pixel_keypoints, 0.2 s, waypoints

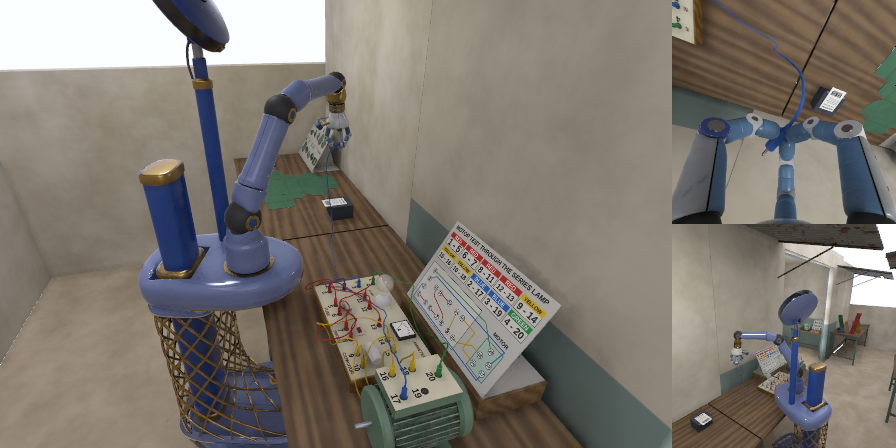R 14 -298 1501, 6 83 56, -15 -55 83, 6, tips 0 -14 131, 8 7 129, -6 7 130. Base. Camera 909, 1 -88 -48

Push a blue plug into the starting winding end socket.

R497317468500363477500361470t500513491i488489489m511489488 B500500500
